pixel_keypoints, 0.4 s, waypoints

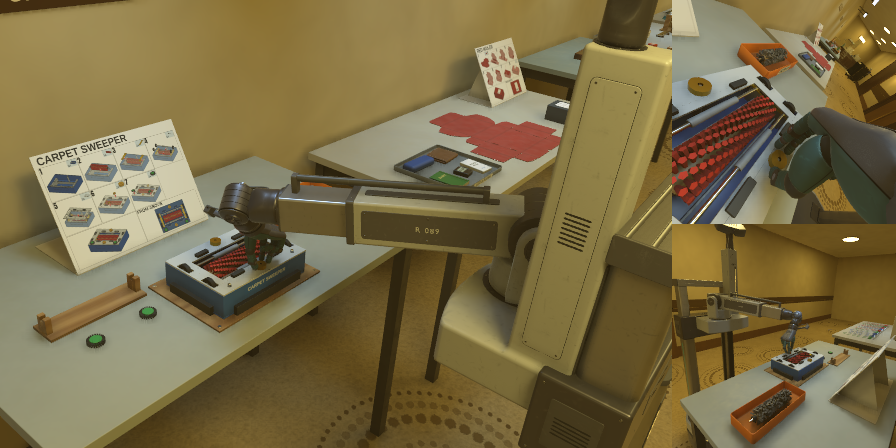R -179 87 1547, -9 87 48, 50 -38 78, 26, tips 14 26 122, 25 67 123, 6 68 123, -7 28 65, -17 31 57. Base. Camera 912, 8 -88 -48

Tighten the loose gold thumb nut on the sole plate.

R426486499427562497421544501t500497500i499504500m500505500r499501508l500500509 B500500500
